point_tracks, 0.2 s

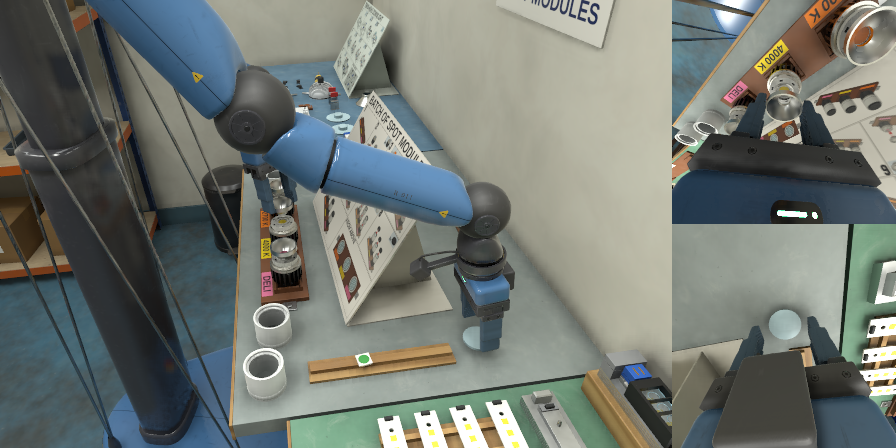R 230 162 765, 16 81 56, 15 55 -83, 64. L -112 -46 951, 15 88 45, 68 -43 59, 48. Base. Camera 605, -4 -83 -56
0: (479.6, 267.7, 0.698)
1: (469.0, 306.5, 0.800)
2: (489.9, 344.6, 0.731)
10: (265.5, 142.0, 0.897)
11: (291.4, 193.1, 0.971)
12: (265.4, 206.8, 0.931)
base: (0.000, 0.000, 0.000)

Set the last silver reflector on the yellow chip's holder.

10: (265.7, 142.8, 0.897)
11: (290.9, 194.1, 0.971)
12: (266.3, 207.1, 0.933)
